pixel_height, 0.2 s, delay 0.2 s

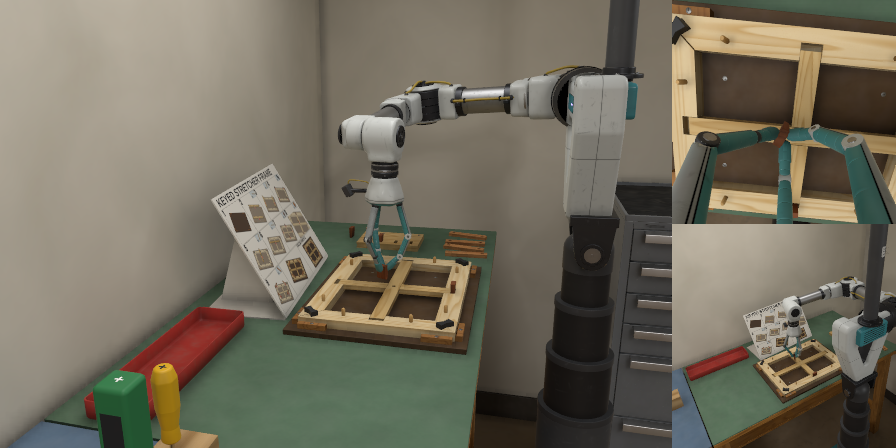R 97 465 1297, -1 100 -2, 65 2 76, 8, tips 0 -13 199, 8 5 199, -7 5 199. Base. Camera 556, -1 27 96, 100 2 0

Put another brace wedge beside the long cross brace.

R377283091499463501492t500510497i494496497m507495497 B500500500
